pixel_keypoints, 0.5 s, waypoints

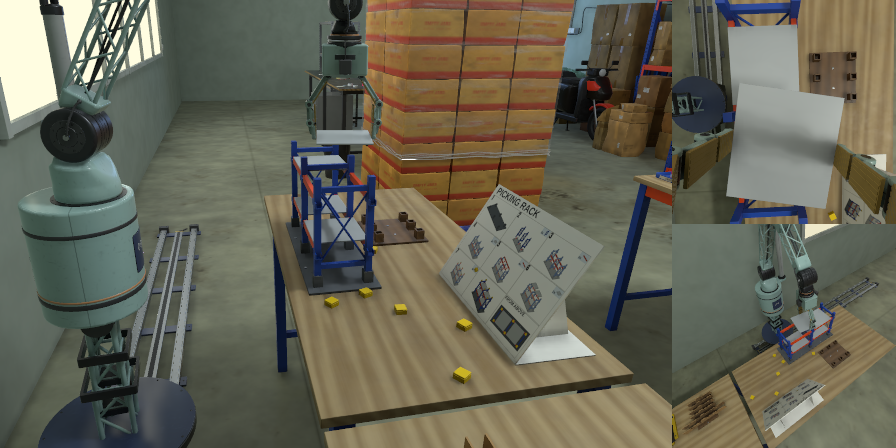R 22 -249 1395, 0 92 38, 100 -1 3, 151. Base. Camera 658, 1 -93 -37

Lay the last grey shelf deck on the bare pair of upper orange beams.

R500343470470410461528408479 B500501500
